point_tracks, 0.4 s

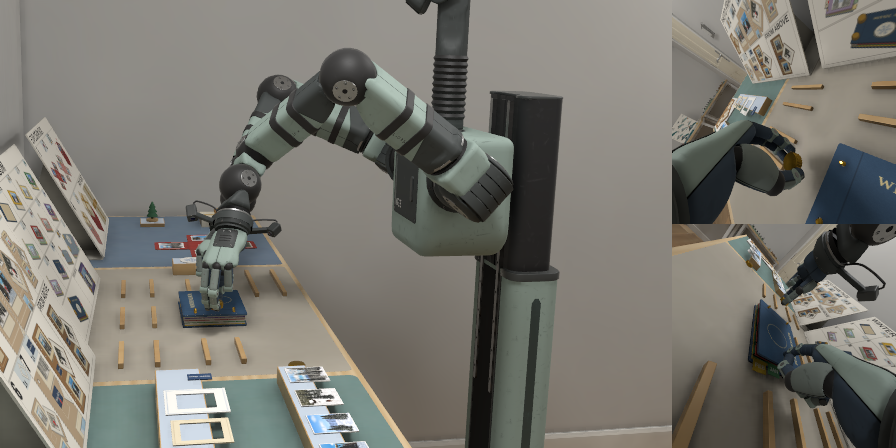R -224 122 1689, -10 99 -2, -28 -5 -96, 0, tips 28 66 79, 24 93 101, 5 34 54, -8 31 49. L -194 124 1478, -5 98 20, 14 -19 97, 19, tips 13 -24 104, 20 -54 105, 6 -55 105, -9 -36 47. Base. Camera 469, 3 -98 -19
0: (220.1, 224.2, 1.692)
1: (215.4, 288.9, 1.699)
2: (211.0, 289.1, 1.679)
3: (0.028, 0.066, 0.079)
4: (0.024, 0.093, 0.101)
5: (0.005, 0.034, 0.054)
6: (-0.008, 0.031, 0.049)
10: (216.0, 227.3, 1.454)
11: (217.7, 296.8, 1.497)
12: (211.3, 303.4, 1.459)
13: (0.013, -0.024, 0.104)
14: (0.020, -0.054, 0.105)
15: (0.006, -0.055, 0.105)
16: (-0.009, -0.036, 0.047)
base: (0.000, 0.000, 0.000)

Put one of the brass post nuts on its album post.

0: (219.8, 227.1, 1.691)
1: (215.5, 291.6, 1.701)
2: (211.1, 292.1, 1.682)
3: (0.027, 0.067, 0.080)
4: (0.023, 0.086, 0.104)
10: (198.7, 224.2, 1.472)
11: (197.9, 294.2, 1.507)
12: (197.2, 298.3, 1.484)
13: (0.014, -0.034, 0.101)
14: (0.020, -0.050, 0.104)
15: (0.005, -0.051, 0.103)
